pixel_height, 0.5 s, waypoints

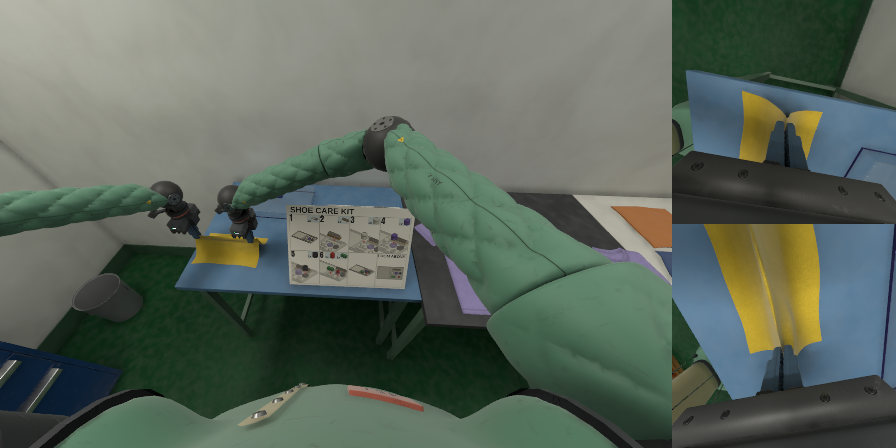R -325 689 527, -1 100 0, 9 0 100, 2. L -541 689 547, 0 100 0, 8 0 100, 3. Base. Head 0 48. Camera 772, 0 75 66, 100 -1 0

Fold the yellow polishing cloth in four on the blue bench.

R246228139500500500499 L189224139500500500499 B500500500
